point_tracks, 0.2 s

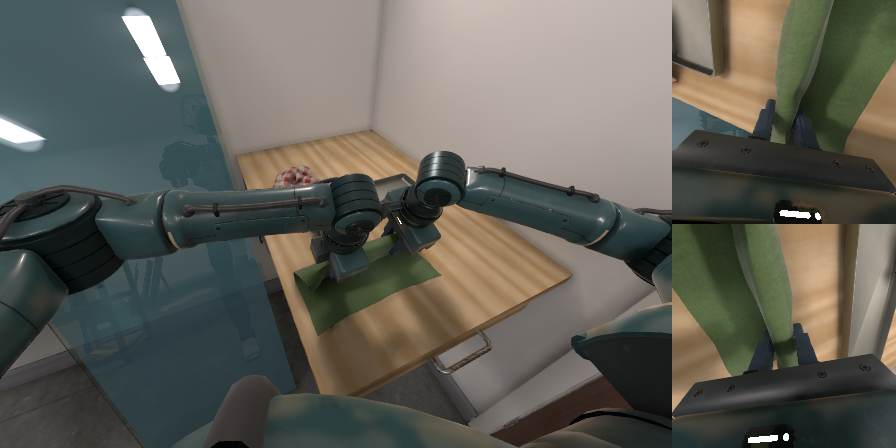R 115 39 546, -15 48 86, -39 -83 40, 27. L -8 77 503, -15 48 86, 38 83 -40, 25. Base. Head -16 42. Camera 1250, 0 -74 -67
0: (413.4, 211.6, 0.443)
1: (395.6, 251.4, 0.537)
2: (384.9, 232.1, 0.556)
10: (341.4, 235.5, 0.400)
11: (335.5, 273.8, 0.494)
12: (326.6, 252.7, 0.513)
base: (0.000, 0.000, 0.000)
head: (-0.278, 0.731)

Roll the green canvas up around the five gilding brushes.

0: (411.6, 212.6, 0.447)
1: (391.0, 246.4, 0.549)
2: (381.4, 226.6, 0.563)
10: (340.2, 236.4, 0.404)
11: (331.4, 267.9, 0.506)
12: (323.2, 246.5, 0.520)
